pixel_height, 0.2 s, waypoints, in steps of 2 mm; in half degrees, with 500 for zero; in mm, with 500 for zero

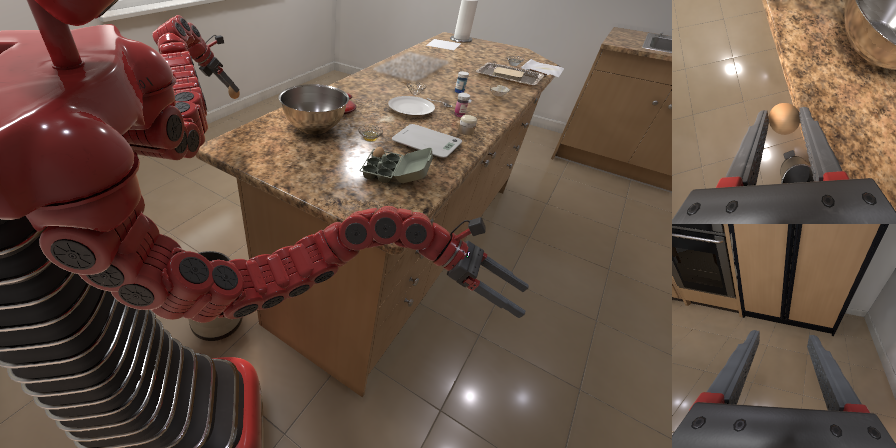R 369 572 478, 84 35 -41, -44 0 -90, 59. L -373 557 1454, 47 82 33, 67 -9 -73, 38. Camera 1602, 2 64 77, 100 -3 0

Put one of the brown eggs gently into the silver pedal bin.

R518297515 L219099499494492499497
